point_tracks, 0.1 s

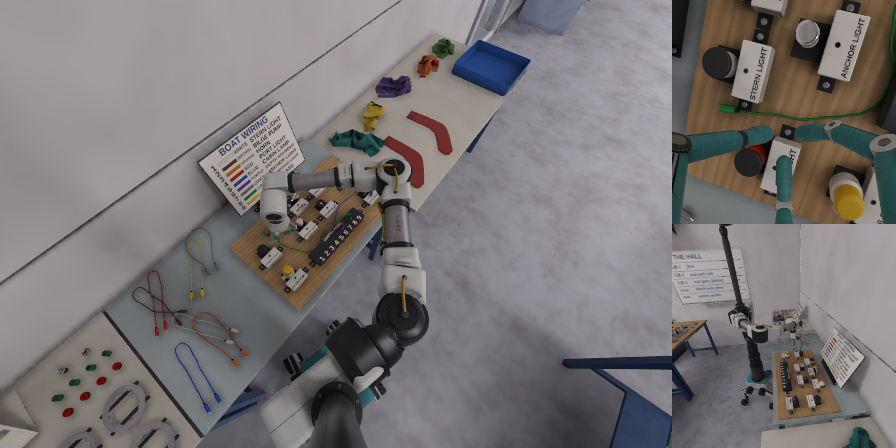R -219 36 1077, -12 31 94, 57 80 -19, 24, tips 0 -18 200, 16 9 200, -16 9 200. Base. Camera 1106, 0 -46 -89
0: (277.2, 222.9, 0.964)
1: (276.7, 227.7, 1.081)
2: (282.6, 236.7, 1.073)
3: (0.000, -0.018, 0.200)
4: (0.016, 0.009, 0.200)
5: (-0.016, 0.009, 0.200)
base: (0.000, 0.000, 0.000)

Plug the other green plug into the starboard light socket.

0: (268.7, 219.9, 0.968)
1: (271.8, 225.0, 1.087)
2: (275.6, 234.7, 1.075)
3: (0.000, -0.018, 0.199)
